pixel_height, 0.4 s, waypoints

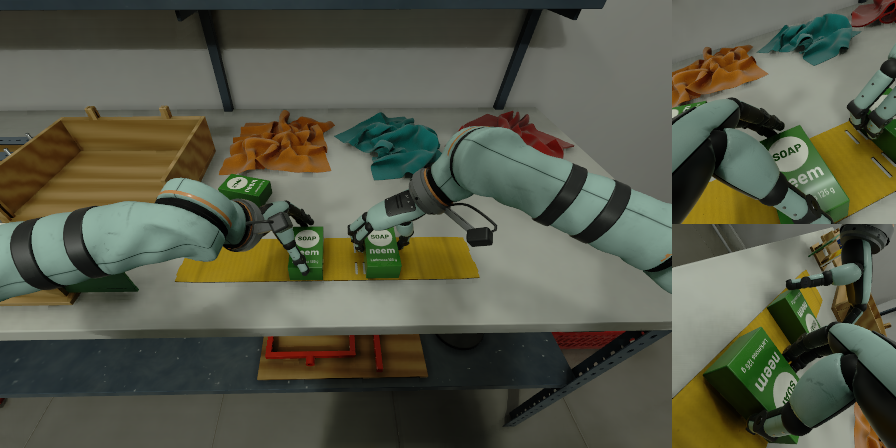R 70 375 332, -4 98 19, -100 -3 -2, 51, tips 13 5 105, 18 69 105, 3 69 105. L -48 365 326, 53 85 1, 2 -1 -100, 81, tips 13 13 102, 18 -88 104, 3 -87 106. Base. Head 0 26. Camera 403, 0 70 71, 100 0 0

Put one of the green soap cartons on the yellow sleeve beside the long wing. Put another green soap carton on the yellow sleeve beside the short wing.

R391229065500500500522t500489500i500513500m500513500 L299229060498493502500t497508495i500489494m500489494 B500500500
